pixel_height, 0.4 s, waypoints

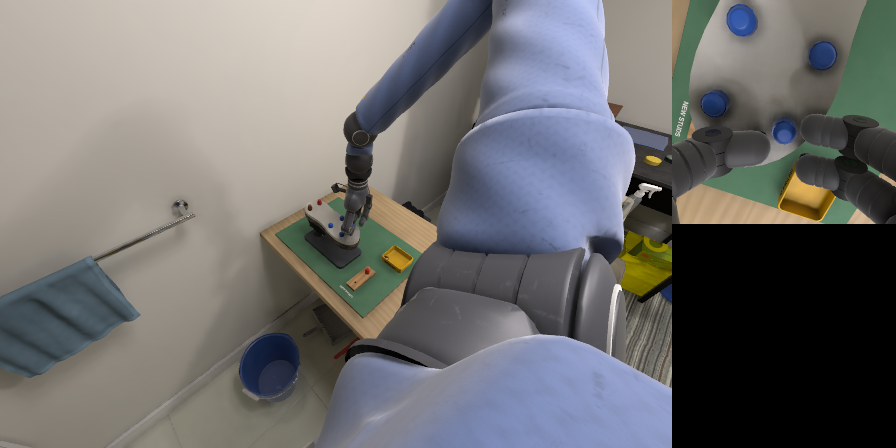R 64 683 686, 0 100 0, 48 0 88, 18, tips 0 -21 159, 15 20 161, -15 19 160. Base. Head -50 44. Camera 848, 0 70 72, 100 0 0

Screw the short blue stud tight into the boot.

R354226165500500500488t500505500i500493499m500493500 B501500500
